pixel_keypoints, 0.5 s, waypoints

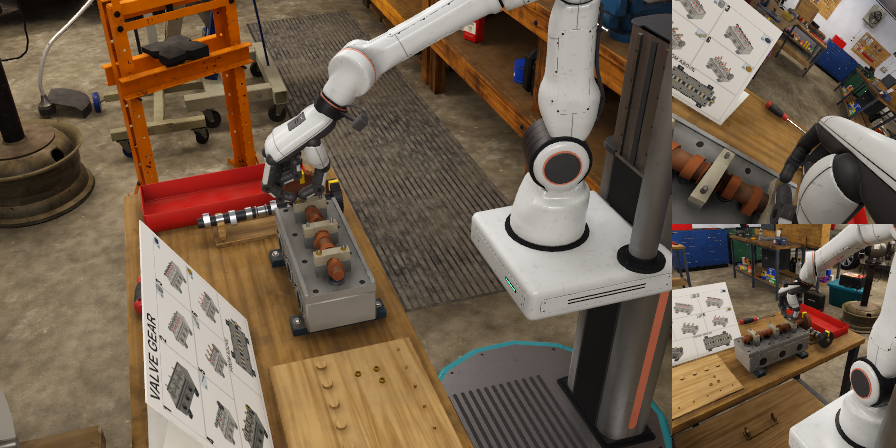R -77 -47 1515, 5 82 57, -99 13 -10, 0, tips 23 54 155, 26 78 157, 10 64 89, -14 61 80, -31 59 73. Base. Camera 958, -5 -83 -56

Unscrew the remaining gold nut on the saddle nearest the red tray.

R456386500465462502456467497t503512494i502488494m500500500r500500499l501500499
